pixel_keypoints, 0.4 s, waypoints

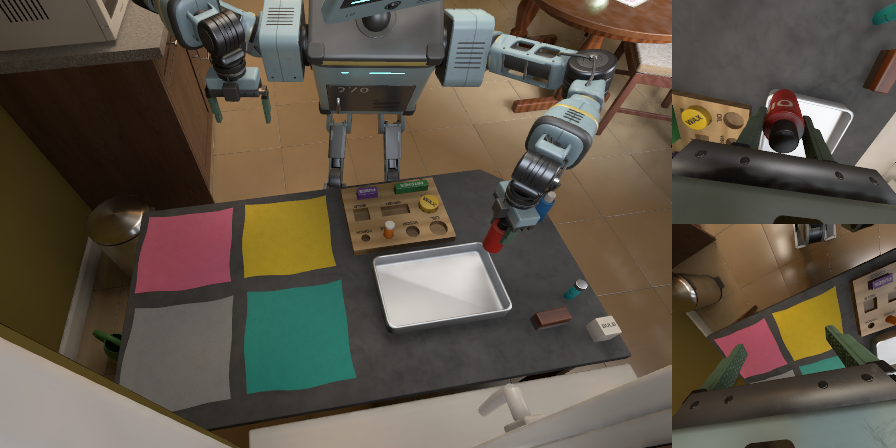R -226 -262 945, 1 58 81, 100 2 -3, 110. L 402 15 942, 1 58 81, 15 80 -57, 47. Base. Camera 925, -1 -58 -81

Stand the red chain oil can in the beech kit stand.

R396273500 L625423568616485565609457558 B500500500
